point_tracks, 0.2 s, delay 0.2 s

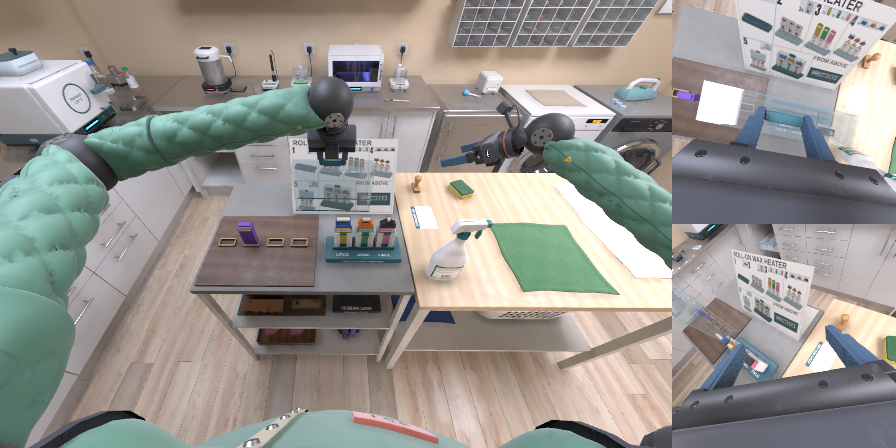R 345 -197 727, -58 0 82, 72 -47 51, 110. L -9 -173 688, 0 29 96, 100 1 0, 50. Base. Camera 1672, 0 -67 -74
0: (501.9, 143.8, 0.629)
1: (443.9, 162.3, 0.694)
2: (465.6, 147.0, 0.760)
10: (330.9, 131.0, 0.573)
11: (344.5, 159.2, 0.688)
12: (318.9, 159.0, 0.688)
base: (0.000, 0.000, 0.000)

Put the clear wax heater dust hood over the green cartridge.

0: (502.2, 143.8, 0.629)
1: (444.1, 162.3, 0.694)
2: (465.8, 147.0, 0.760)
10: (373.0, 136.2, 0.553)
11: (377.8, 164.3, 0.668)
12: (355.6, 164.2, 0.669)
